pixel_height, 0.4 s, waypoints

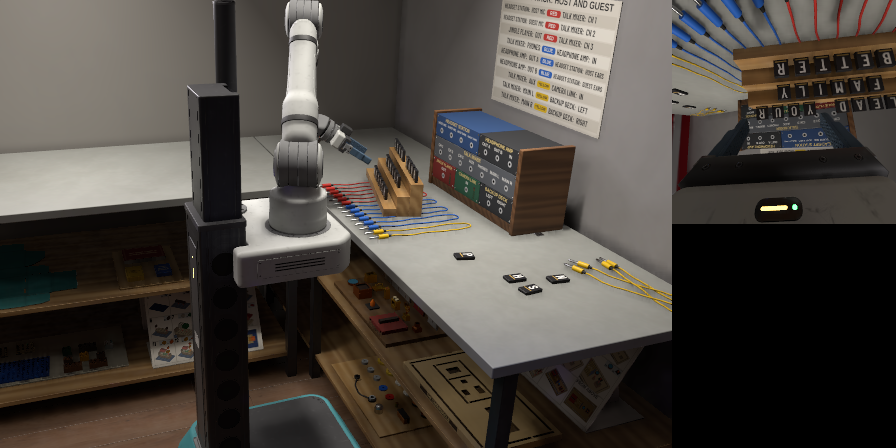R 109 622 2122, 84 54 8, -9 -1 100, 103. Base. Camera 796, 1 38 93, 100 -3 0

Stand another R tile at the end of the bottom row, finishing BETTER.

R364154174500500500507
